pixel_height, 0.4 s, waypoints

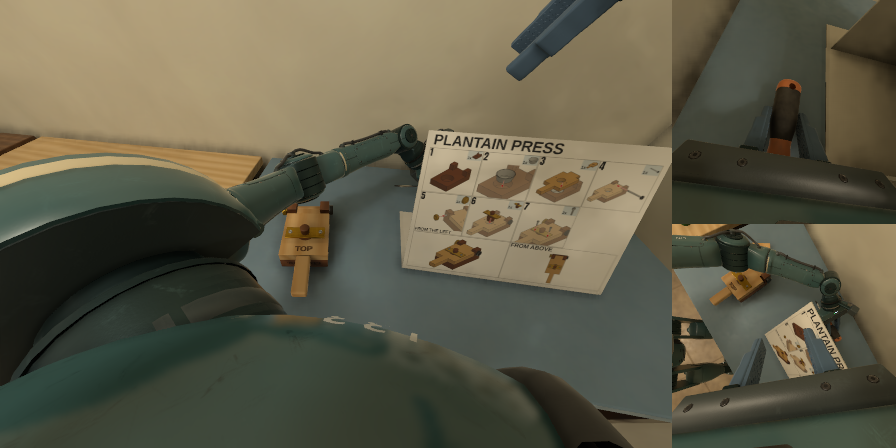R 207 56 303, -32 88 35, 44 -19 88, 50. L 325 417 521, 75 65 -12, -16 1 -99, 32. Base. Head 42 48. Camera 466, 0 74 67, 100 0 0

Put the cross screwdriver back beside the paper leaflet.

R525050411 L442194021500500500486 B500500500
